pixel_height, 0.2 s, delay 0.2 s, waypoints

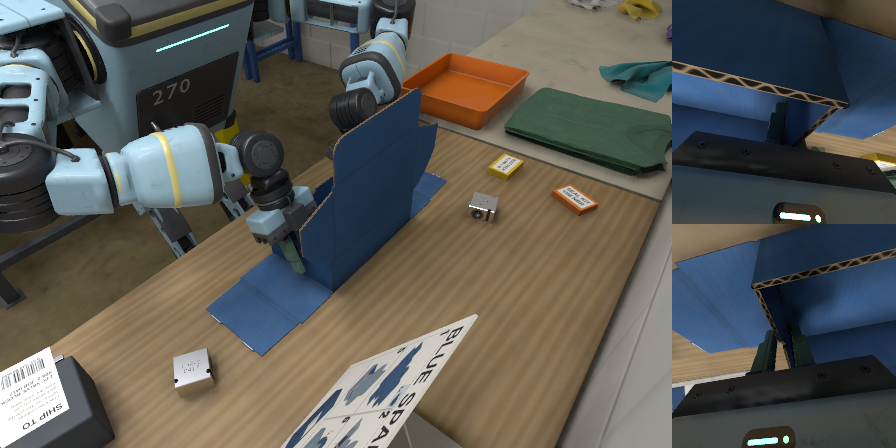R -76 553 510, 30 92 -25, 64 0 77, 22. L 86 577 690, 32 91 -27, 64 0 77, 2. Base. Camera 595, -2 68 74, 100 4 0

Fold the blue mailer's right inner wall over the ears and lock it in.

R292236102509501511506 L386206007501499499498 B500500500
